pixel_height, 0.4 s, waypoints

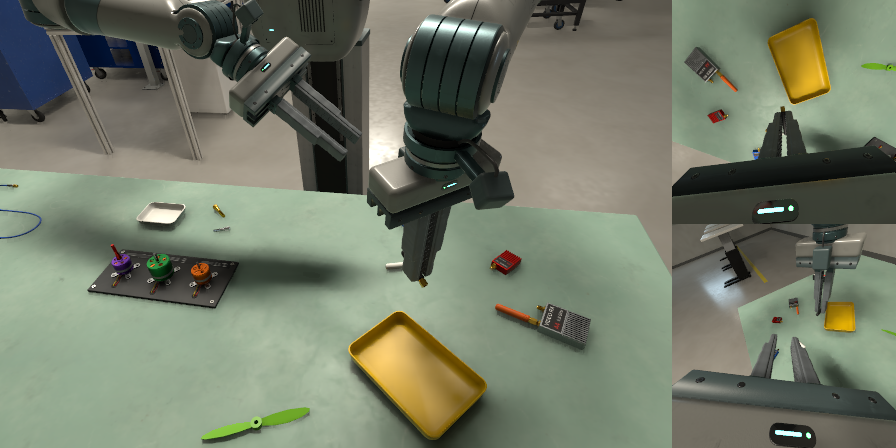R -1 296 541, 75 55 -37, -60 33 -73, 26. L 84 377 363, -2 99 10, -90 2 -43, 8. Camera 481, -3 64 77, 100 5 0

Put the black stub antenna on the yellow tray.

R344141186500500500500 L418344073463541493492
